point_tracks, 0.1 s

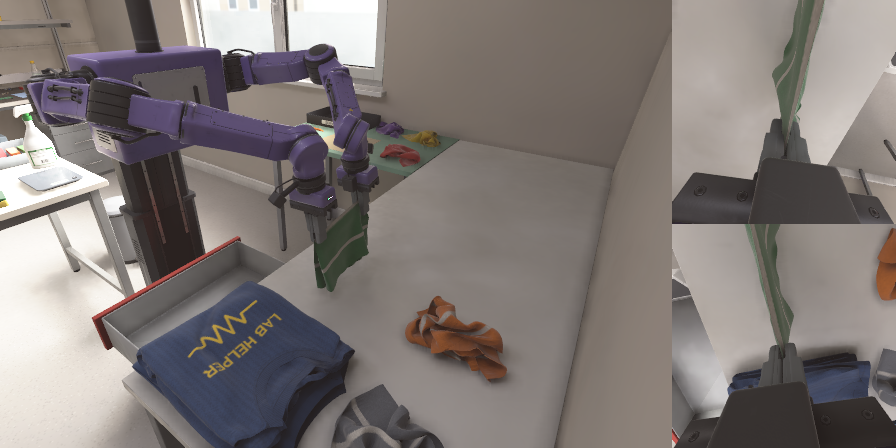R -40 26 852, 11 85 52, 81 23 -54, 5. L 69 -41 989, 16 80 58, -80 -24 54, 7. Base. Camera 1416, 0 -86 -50
0: (310.0, 187.2, 0.790)
1: (313.1, 233.2, 0.859)
2: (321.9, 236.0, 0.845)
10: (355.3, 167.2, 0.919)
11: (356.8, 206.2, 0.996)
12: (365.4, 208.4, 0.981)
base: (0.000, 0.000, 0.000)

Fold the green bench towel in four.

0: (310.0, 187.3, 0.790)
1: (312.8, 233.2, 0.859)
2: (322.1, 236.1, 0.844)
10: (355.4, 167.1, 0.919)
11: (357.9, 206.4, 0.994)
12: (364.3, 208.1, 0.983)
